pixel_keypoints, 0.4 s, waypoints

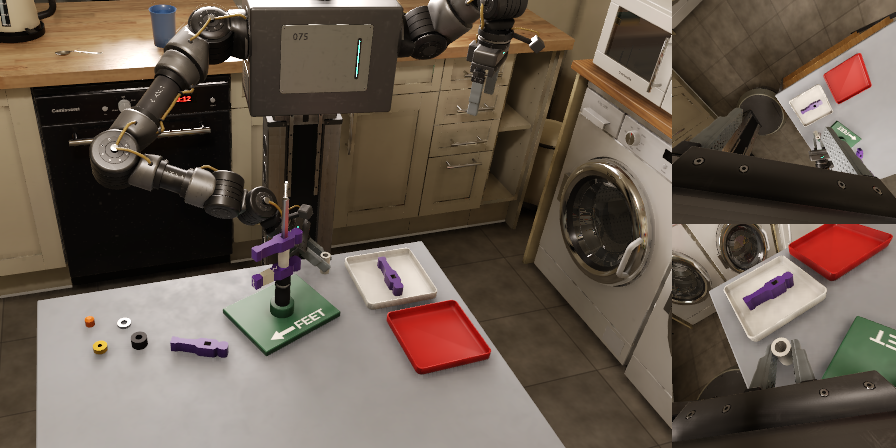R -26 87 1590, 71 60 36, -8 58 -81, 21. L 307 -265 1468, -7 81 58, -44 50 -74, 110. Camera 1050, 7 -81 -58

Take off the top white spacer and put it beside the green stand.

R449519508488562502487569513 L655230500
